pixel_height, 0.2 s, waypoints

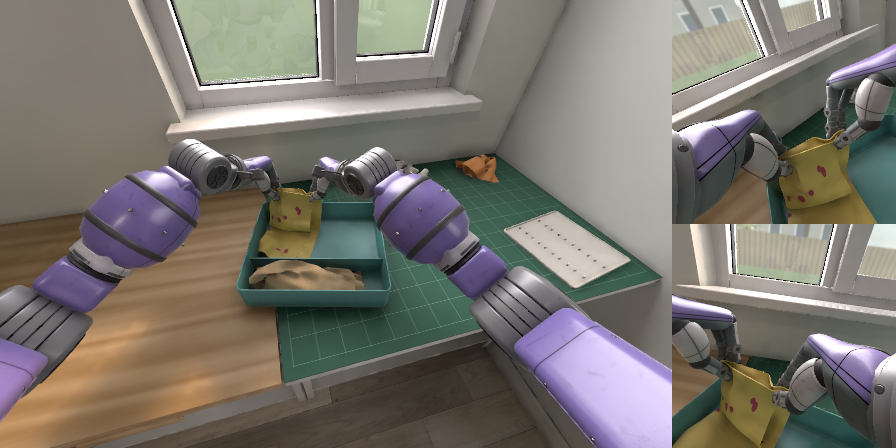R -55 386 496, -48 86 15, -6 -20 98, 0, tips 16 32 124, 18 46 124, 5 46 125, -12 47 121. L -144 385 490, 26 95 18, -7 20 -98, 0, tips 14 -40 124, 22 -51 126, 3 -48 126, -12 -47 122. Base. Head 2 45. Camera 515, 0 71 71, 100 0 0

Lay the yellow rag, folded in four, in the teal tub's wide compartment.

R312198120498500499500t501516495i502490496m500496498r500500500 L276199120498500501500t505466482i496522489m502511494 B500500500 E499500
